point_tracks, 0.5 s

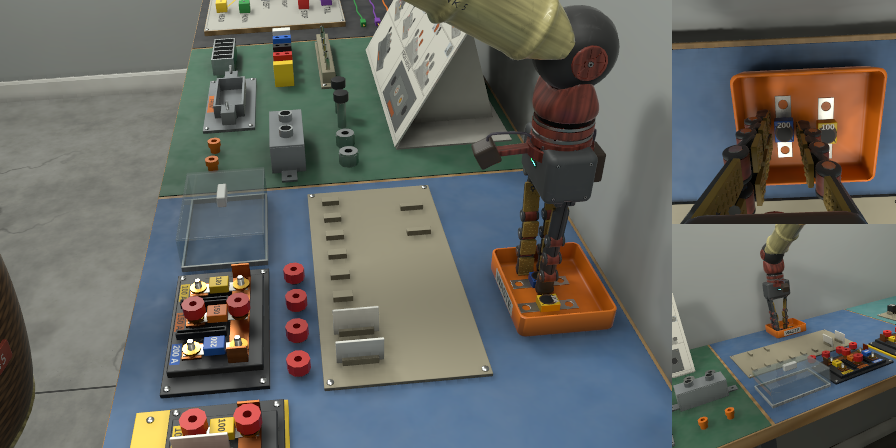R 247 54 875, 4 82 57, 8 57 -82, 25. Camera 583, -4 -82 -57
0: (552.9, 182.9, 0.807)
1: (534.2, 256.3, 0.894)
2: (545.9, 279.5, 0.857)

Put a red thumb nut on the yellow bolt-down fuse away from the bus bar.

0: (519.5, 146.4, 0.782)
1: (498.7, 224.2, 0.871)
2: (518.5, 248.8, 0.831)
